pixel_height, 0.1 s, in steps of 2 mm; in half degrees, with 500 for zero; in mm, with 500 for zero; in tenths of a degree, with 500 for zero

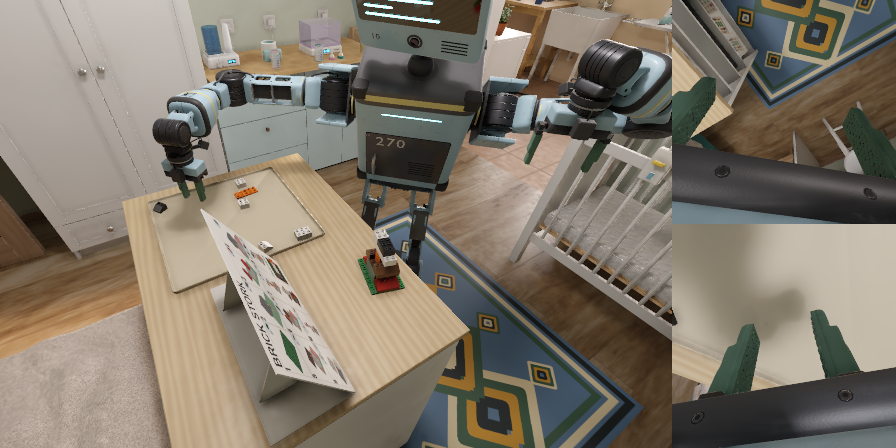R -423 632 821, 1 100 1, 96 0 -28, 46. L 504 397 656, 0 100 0, 97 0 -25, 110. Base. Camera 1583, 1 67 74, 100 -2 0

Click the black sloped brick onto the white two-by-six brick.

R180193470499506501500 L556161593
